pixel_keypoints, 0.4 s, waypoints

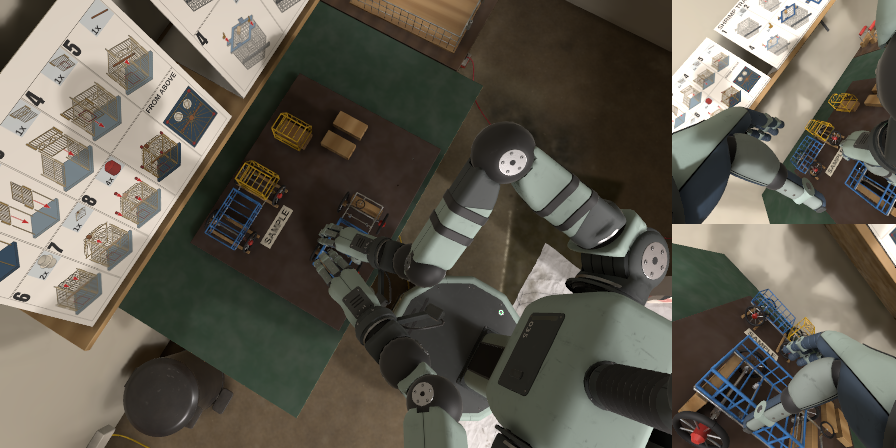R 9 57 981, -25 15 96, -84 -53 -14, 81, tips 13 -9 104, 17 87 105, 4 87 105, -11 88 102. L 18 91 773, -16 -11 98, 61 77 19, 81, tips 13 11 103, 18 -89 104, 3 -90 105, -11 -90 102. Base. Camera 1099, 0 -18 -98

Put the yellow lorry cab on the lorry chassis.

R514492480518523483479486482t500500500i500500501m500500500r500500500 L524605501t500500501i500500500m500500500r500500500 B500500500
